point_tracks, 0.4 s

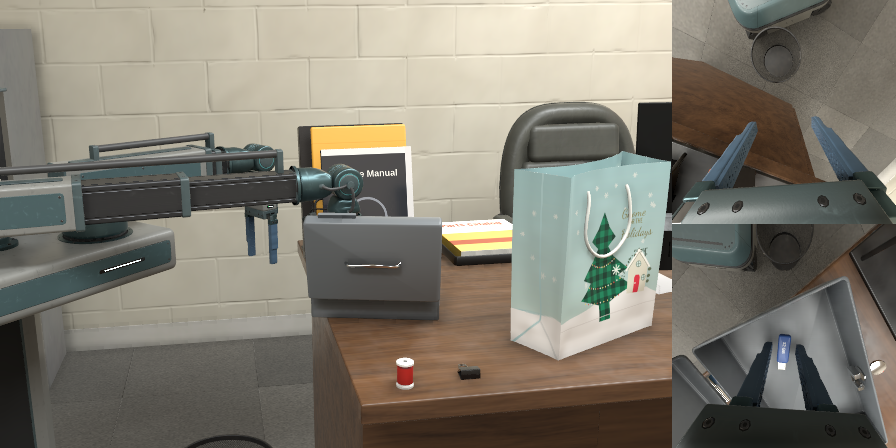R 19 147 1584, 2 97 24, 59 -21 78, 34. L -179 75 1876, 1 97 25, -65 -18 74, 80. Camera 556, -1 -97 -25
0: (343.5, 238.2, 1.554)
1: (336.7, 298.3, 1.563)
2: (351.9, 291.0, 1.605)
10: (259.5, 205.7, 1.846)
11: (249.8, 249.5, 1.913)
12: (273.5, 258.1, 1.839)

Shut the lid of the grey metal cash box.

0: (320.4, 233.4, 1.562)
1: (332.9, 293.1, 1.552)
2: (345.8, 284.4, 1.597)
10: (259.5, 205.6, 1.846)
11: (249.8, 249.4, 1.913)
12: (273.5, 258.1, 1.839)
